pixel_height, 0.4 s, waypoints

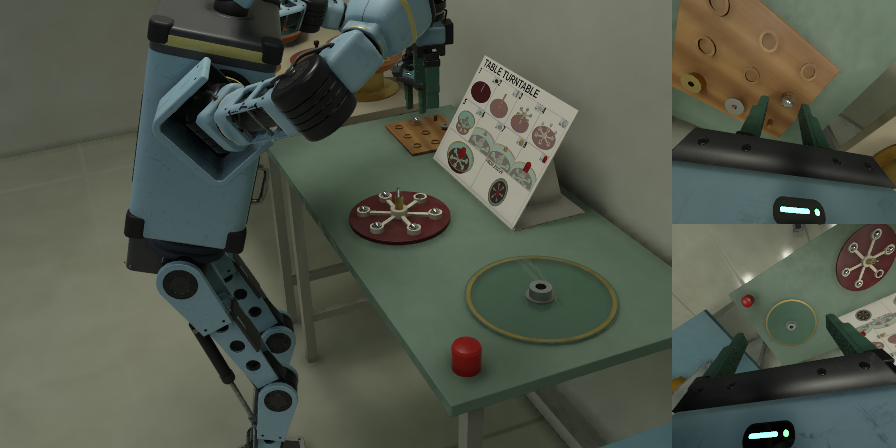R 119 513 1326, 0 100 0, -8 0 100, 110. L 167 907 2201, 1 100 -2, -62 2 78, 43. Base. Camera 976, -4 50 86, 100 7 0

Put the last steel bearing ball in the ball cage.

R425087463 L416104069501500500500
